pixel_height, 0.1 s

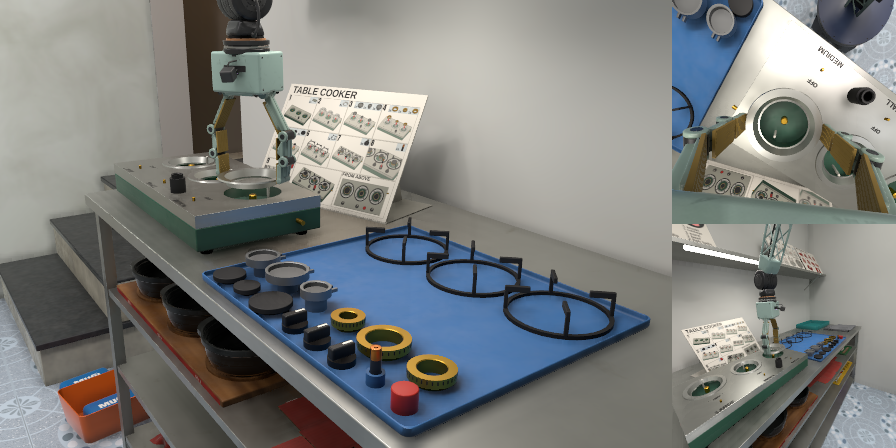R -172 300 1287, 0 100 0, -87 0 50, 140. Base. Camera 427, 0 30 95, 100 0 0

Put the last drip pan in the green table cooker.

R251172124500500500491 B500500500
